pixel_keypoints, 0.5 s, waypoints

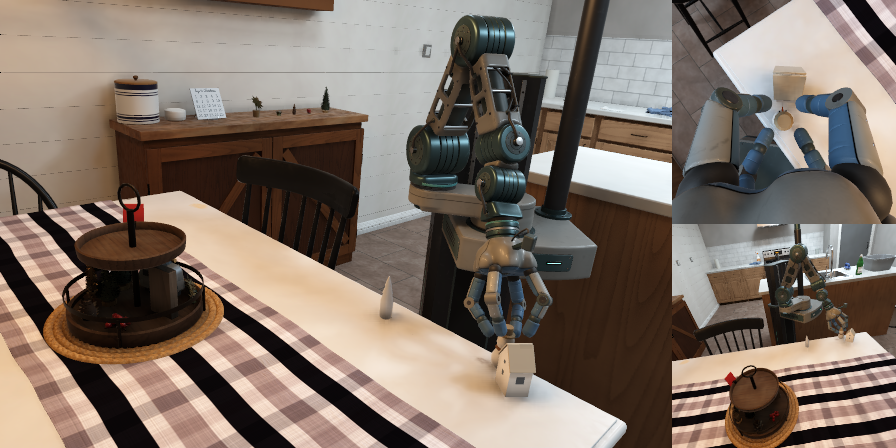R 302 182 920, -2 97 -23, -80 13 59, 50, tips 0 -35 157, 34 0 157, 0 34 157, -34 0 157. Camera 544, 6 -94 -34

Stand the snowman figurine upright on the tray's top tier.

R663570509688670508647670510t500499501i501500501m500501501r498500501
